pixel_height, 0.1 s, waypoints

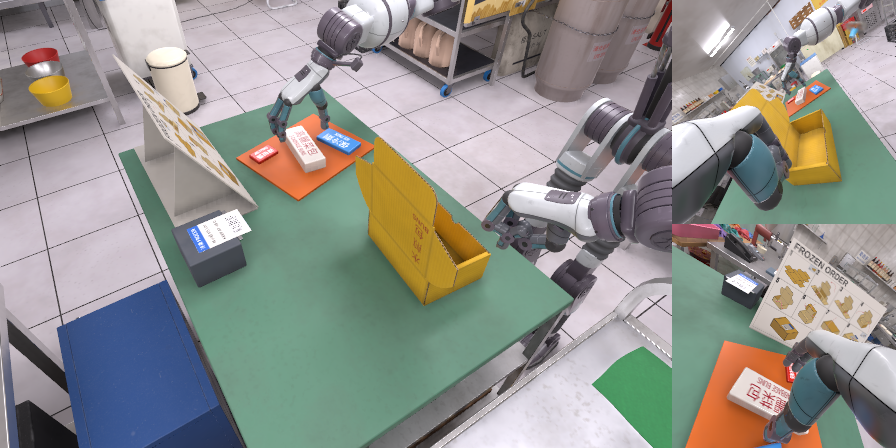R -95 639 954, 0 100 -1, -92 -1 -40, 99, tips 21 -2 154, 30 118 155, 6 117 155. L 277 551 476, -23 97 10, 74 24 -62, 0, tips 30 -54 100, 26 -59 153, 9 -54 93. Base. Camera 731, -1 72 69, 100 1 0

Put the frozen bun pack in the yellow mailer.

R301136063500500500486t500508500i500492500m500491500 L504243178499500500500t500499499i500499500m500499500 B500500500
